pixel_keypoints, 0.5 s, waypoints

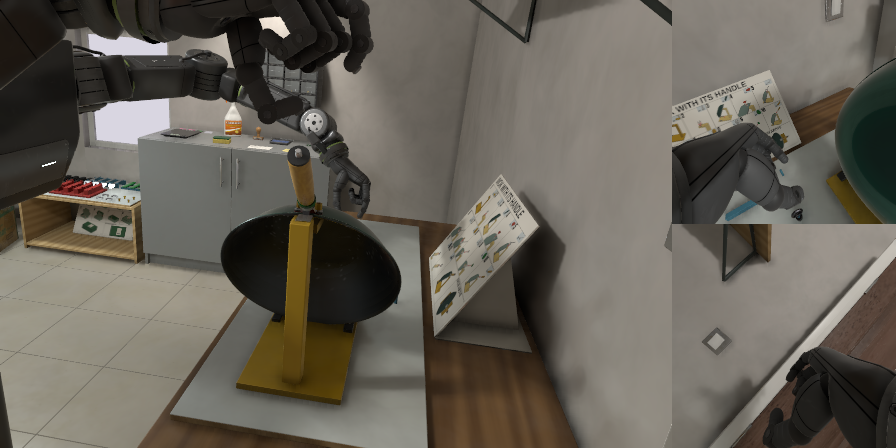R -4 -88 342, 57 80 18, 81 -51 -30, 23, tips 13 15 91, 14 64 91, 5 36 62, -9 33 56, -18 33 50. L 29 -26 1043, -15 99 -7, -98 -14 14, 20, tips 13 -16 105, 13 -61 106, 5 -37 63, -8 -34 55, -18 -33 50. Base. Camera 538, 8 -94 -33

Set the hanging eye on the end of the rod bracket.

R388106501467337503522277499i500501501m500500500r500500500l500500500 L521502591507577570521580572t500499500i500501500m500500500r499500500l500500500 B500500500
